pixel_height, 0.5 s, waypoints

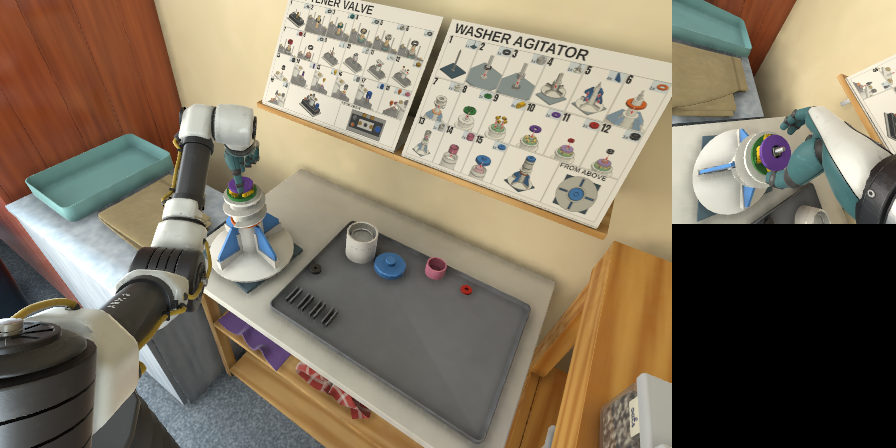R -217 547 741, -1 100 0, -23 0 97, 71, tips 15 4 124, 24 89 125, 6 90 126, -10 40 64, -21 39 58. Base. Camera 820, 2 68 73, 100 -3 0

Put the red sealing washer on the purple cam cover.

R236167303500500500499t500500500i500500500m500499500r500501502l500500501 B500500500
